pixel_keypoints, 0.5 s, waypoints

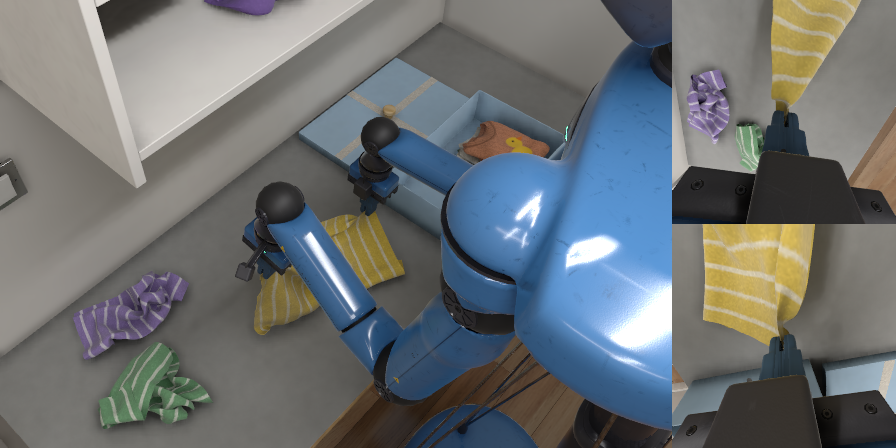R 70 -37 1554, -6 58 82, -76 -55 33, 3. L -125 81 1323, -17 49 85, 74 63 -22, 3. Base. Camera 1333, 1 -61 -79

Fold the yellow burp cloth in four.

R549387481546446483535435484 L436517500436572500425558501 B500500500
